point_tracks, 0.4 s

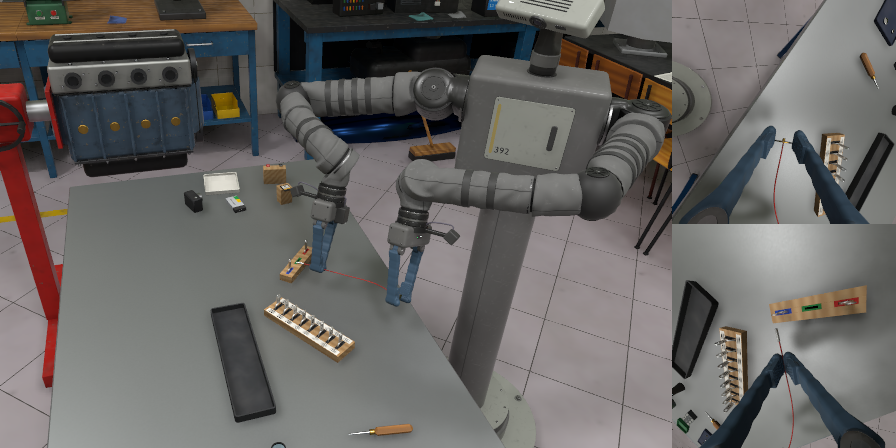R -41 97 1348, -18 95 25, 36 -17 92, 0. L 135 156 1248, -15 97 20, -65 6 -75, 27. Camera 878, 4 -84 -55
0: (326.4, 215.4, 1.318)
1: (315.5, 265.8, 1.338)
2: (318.9, 263.7, 1.357)
10: (407.4, 242.0, 1.224)
11: (391.6, 297.3, 1.230)
12: (404.0, 294.1, 1.266)

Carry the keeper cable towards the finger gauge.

0: (324.6, 214.6, 1.321)
1: (313.8, 264.9, 1.342)
2: (317.2, 262.8, 1.360)
10: (405.2, 241.5, 1.228)
11: (390.3, 296.4, 1.237)
12: (401.1, 293.6, 1.267)
